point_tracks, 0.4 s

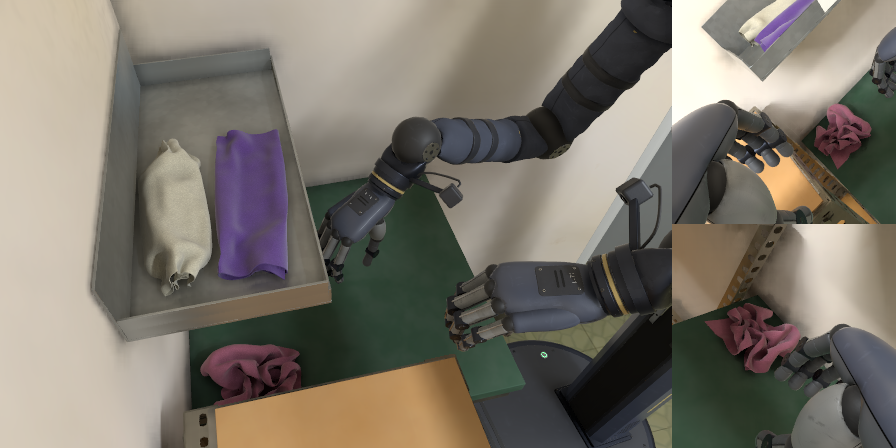R 27 68 817, -8 76 65, -81 33 -49, 46, tips 15 17 124, 21 77 126, 4 78 126, -13 78 122, -28 80 109. L 169 111 580, -27 60 76, 96 25 14, 45, tips 15 -17 124, 21 -77 126, 4 -77 126, -13 -78 122, -28 -80 109. Camera 818, -1 -64 -76
0: (360.3, 207.6, 0.740)
1: (367.7, 258.0, 0.833)
2: (335.3, 273.1, 0.801)
3: (0.015, 0.017, 0.124)
4: (0.021, 0.077, 0.126)
5: (0.004, 0.078, 0.126)
6: (-0.013, 0.078, 0.122)
7: (-0.028, 0.080, 0.109)
10: (543.5, 263.7, 0.489)
11: (508.9, 326.4, 0.585)
12: (456.7, 313.5, 0.576)
13: (0.015, -0.017, 0.124)
14: (0.021, -0.077, 0.126)
15: (0.004, -0.077, 0.126)
16: (-0.013, -0.078, 0.122)
17: (-0.028, -0.080, 0.109)

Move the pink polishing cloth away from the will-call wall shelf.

0: (356.2, 220.0, 0.744)
1: (365.9, 267.7, 0.839)
2: (333.2, 284.1, 0.807)
3: (0.015, 0.016, 0.124)
5: (0.004, 0.077, 0.126)
7: (-0.028, 0.079, 0.109)
10: (547.3, 273.5, 0.493)
11: (515.8, 334.5, 0.588)
12: (462.1, 321.8, 0.581)
13: (0.015, -0.016, 0.124)
